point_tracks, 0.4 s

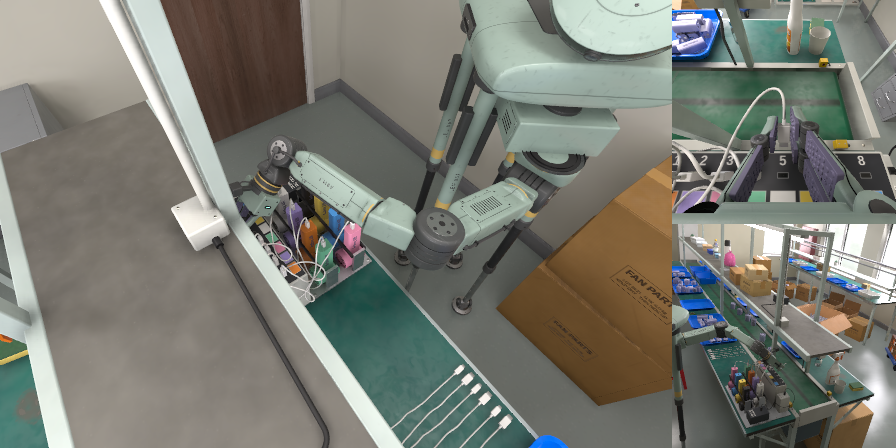R -250 24 854, -58 74 33, -59 -67 46, 15. Base. Camera 928, 0 -57 -82
0: (257.8, 194.9, 0.814)
1: (236.1, 237.5, 0.846)
2: (229.6, 227.8, 0.862)
base: (0.000, 0.000, 0.000)

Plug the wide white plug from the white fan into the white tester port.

0: (260.2, 197.2, 0.825)
1: (237.3, 237.1, 0.861)
2: (233.6, 231.6, 0.870)
